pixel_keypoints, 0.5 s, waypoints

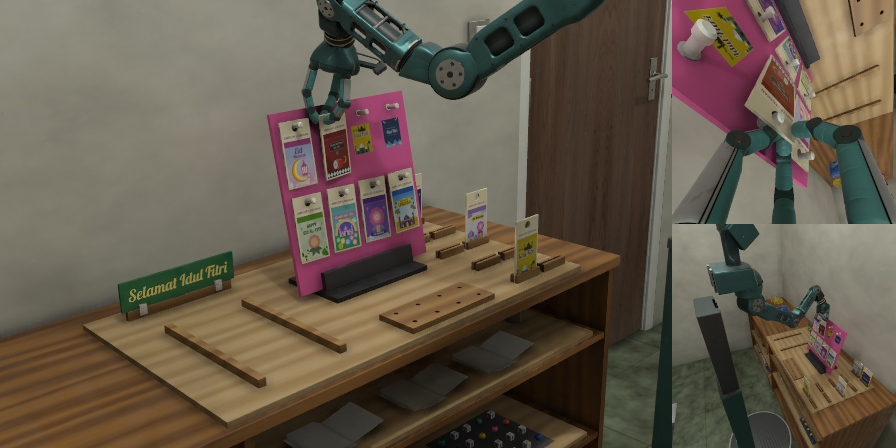R -28 -213 1684, -24 93 28, -33 19 -92, 7, tips 0 -8 153, 16 9 147, -8 4 153. Base. Camera 676, -4 -95 -30

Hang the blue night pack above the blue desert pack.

R499251500487338502482340498t500501500i507504505m502499500 B500500500
